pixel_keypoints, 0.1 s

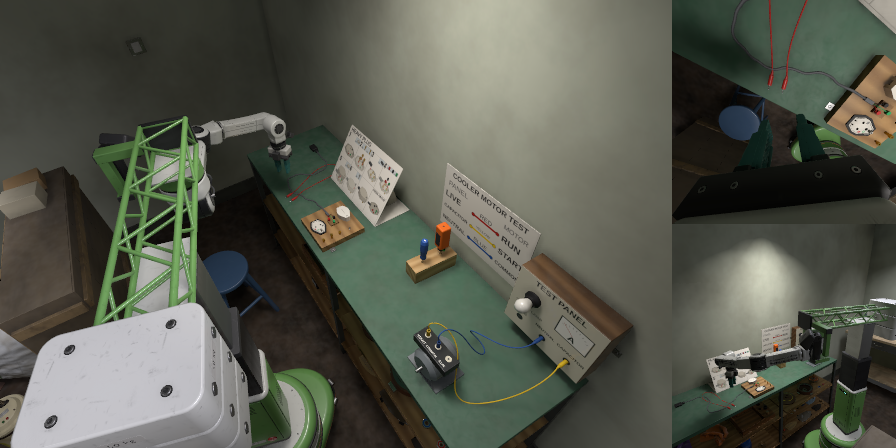R -241 -253 1845, 8 72 69, 93 20 -32, 35. Base. Camera 1336, -10 -69 -72

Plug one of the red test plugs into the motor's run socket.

R447397522446427521455430521 B500500500
